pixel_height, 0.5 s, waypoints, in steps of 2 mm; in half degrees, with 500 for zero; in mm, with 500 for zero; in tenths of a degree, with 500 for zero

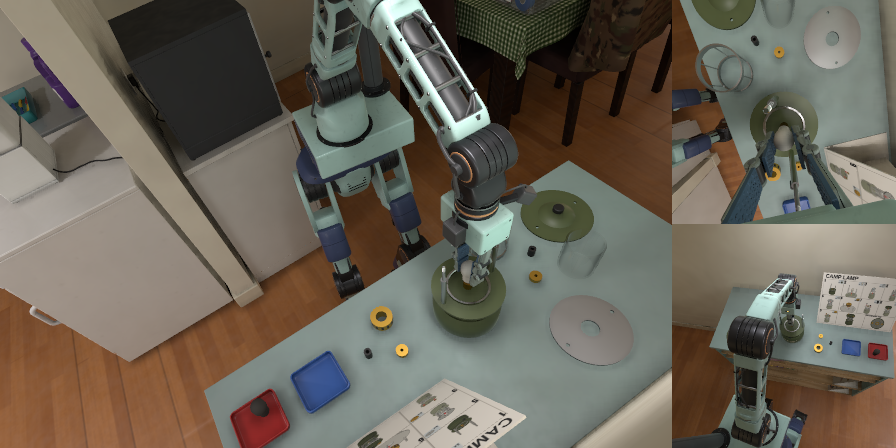R 112 681 402, -1 100 -1, 51 0 -86, 28. Base. Camera 1706, -16 77 62, 98 20 0

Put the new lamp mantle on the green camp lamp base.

R468271507500500500497 B500500500
